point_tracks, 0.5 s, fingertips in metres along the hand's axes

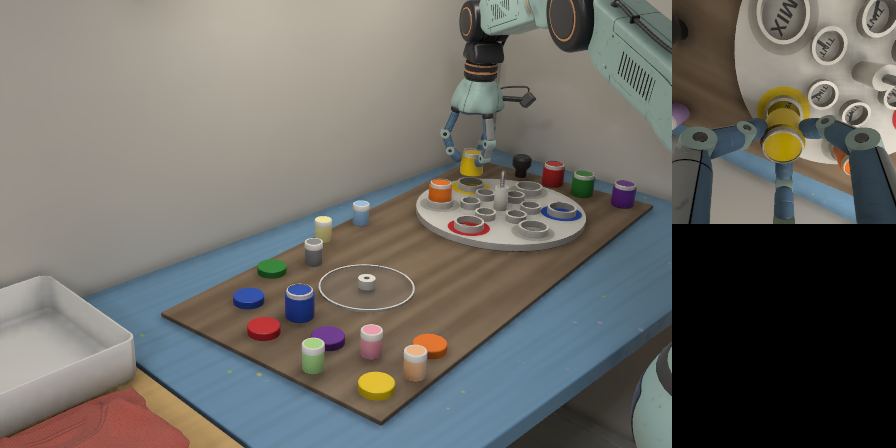R 256 -127 1622, -3 91 40, -63 30 -72, 35, tips 0 -26 145, 21 12 144, -22 13 145. Base. Camera 628, 1 -91 -41
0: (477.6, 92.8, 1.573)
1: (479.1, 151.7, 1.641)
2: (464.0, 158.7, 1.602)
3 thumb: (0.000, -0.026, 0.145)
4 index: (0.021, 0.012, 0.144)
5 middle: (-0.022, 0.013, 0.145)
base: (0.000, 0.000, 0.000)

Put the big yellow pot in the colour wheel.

0: (477.2, 97.9, 1.577)
1: (476.8, 157.3, 1.640)
2: (465.8, 162.6, 1.612)
3 thumb: (0.000, -0.002, 0.133)
4 index: (-0.008, -0.004, 0.126)
5 middle: (0.007, -0.006, 0.125)
